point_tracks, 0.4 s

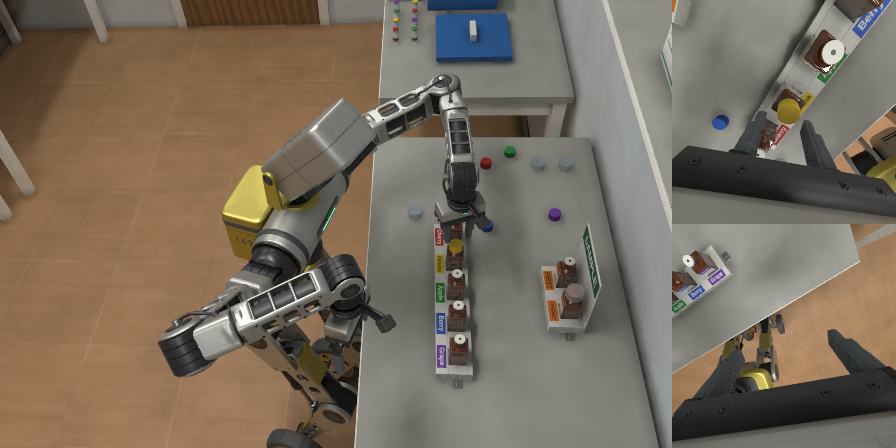R 29 223 1310, 8 64 76, -38 73 -57, 110. L 301 27 1693, 7 64 76, -96 25 -12, 46. Base. Camera 1469, -8 -64 -76
0: (345.9, 304.7, 1.218)
1: (361.9, 312.0, 1.347)
2: (337.3, 368.0, 1.272)
10: (459.7, 201.7, 1.602)
11: (444.0, 237.3, 1.689)
12: (469.1, 230.6, 1.697)
base: (0.000, 0.000, 0.000)

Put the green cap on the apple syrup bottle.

0: (345.9, 304.4, 1.218)
1: (361.9, 311.8, 1.347)
2: (337.3, 367.8, 1.273)
10: (474.9, 172.3, 1.656)
11: (459.8, 212.0, 1.735)
12: (482.2, 198.4, 1.759)
